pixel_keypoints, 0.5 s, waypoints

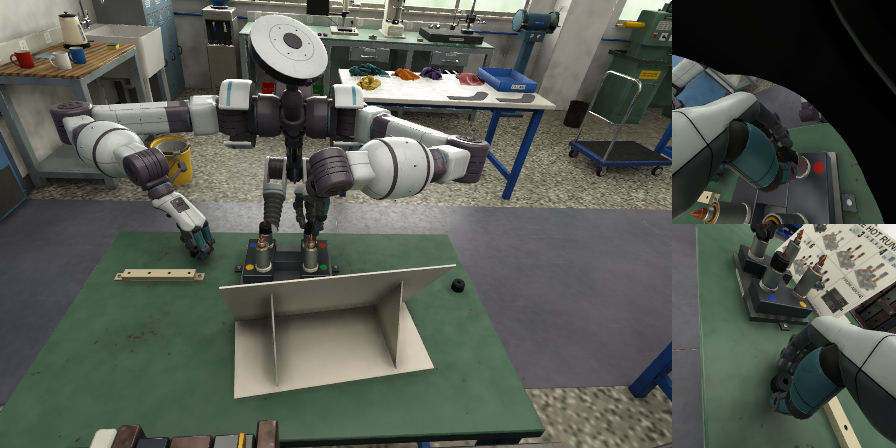R -392 67 1051, -6 81 59, 81 39 -45, 39, tips 21 29 153, 34 88 155, 9 88 154. L -68 4 1009, -8 81 58, 50 54 -68, 22, tips 25 -37 152, 33 -80 155, 9 -78 154. Base. Camera 717, 6 -81 -58

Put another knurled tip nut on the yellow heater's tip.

R353482500352527502368542498t500500500i500500500m500500500 L474443499470504504475497494t494480494i498512497m500509496 B500500500
